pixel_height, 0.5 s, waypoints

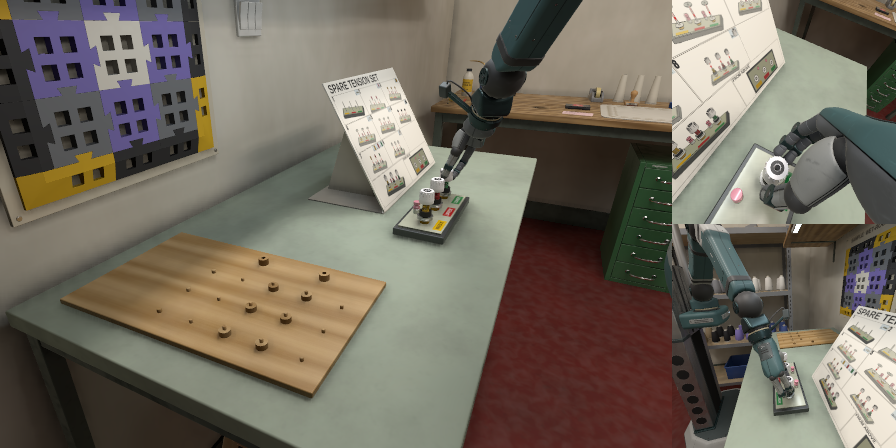R 247 293 902, -43 90 -4, 45 26 86, 36, tips 15 21 124, 24 72 126, 6 73 125. Base. Camera 375, 0 42 91, 100 0 0

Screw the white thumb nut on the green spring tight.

R446171083492446473501t500500500i500499500m500500500 B500500500
